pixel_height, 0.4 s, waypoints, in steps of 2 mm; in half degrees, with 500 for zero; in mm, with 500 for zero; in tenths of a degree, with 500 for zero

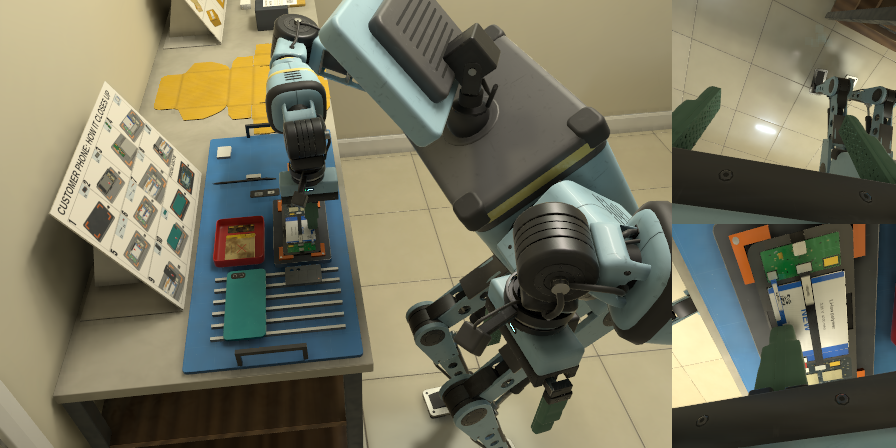R -82 803 880, 0 100 1, -100 0 -9, 0. L 185 596 374, 0 100 0, -27 0 96, 110. Base. Camera 1662, -3 68 74, 100 4 0

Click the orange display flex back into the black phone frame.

R307198440499500500516 L515376533 B500500500
